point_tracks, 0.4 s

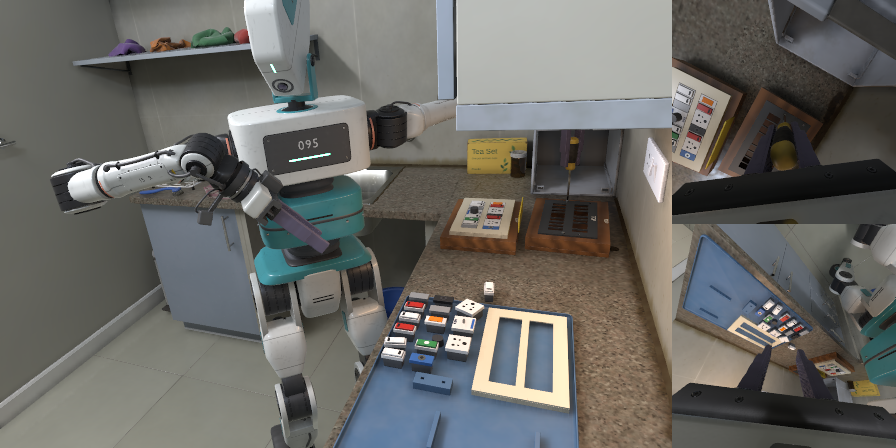R -36 28 913, 72 55 43, -27 -36 89, 46. L 723 -193 1488, 10 91 40, 97 -18 17, 29. Base. Camera 666, -11 -91 -39
0: (266.6, 202.2, 0.861)
1: (320.1, 244.8, 0.884)
2: (312.1, 231.5, 0.942)
10: (572.9, 122.0, 1.440)
11: (576.1, 159.4, 1.492)
12: (562.1, 161.9, 1.484)
base: (0.000, 0.000, 0.000)

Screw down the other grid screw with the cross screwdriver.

0: (267.2, 201.8, 0.861)
1: (320.7, 244.5, 0.884)
2: (312.6, 231.2, 0.943)
10: (573.6, 123.4, 1.442)
11: (573.5, 162.3, 1.483)
12: (566.6, 161.6, 1.496)
